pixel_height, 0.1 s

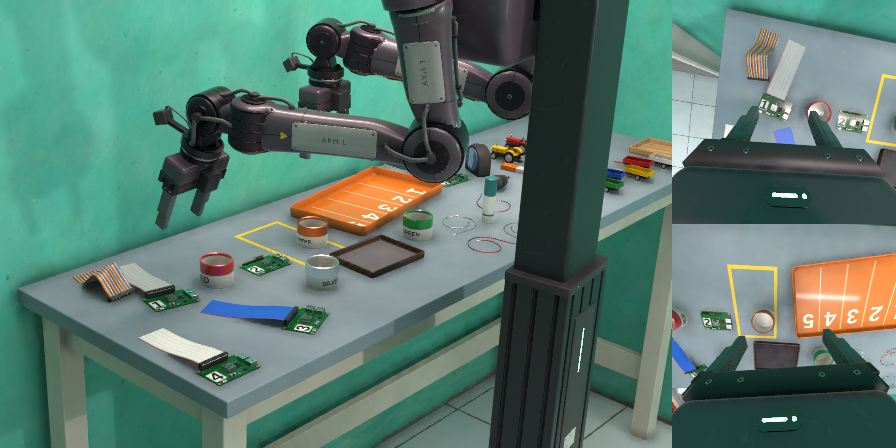R -1 660 2067, 0 100 0, 57 0 82, 110. L -236 687 1746, -29 93 22, 60 0 80, 72. Base. Camera 843, 1 37 93, 100 -4 0

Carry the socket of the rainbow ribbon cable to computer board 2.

R322144183 L150225136503501504500 B500500500
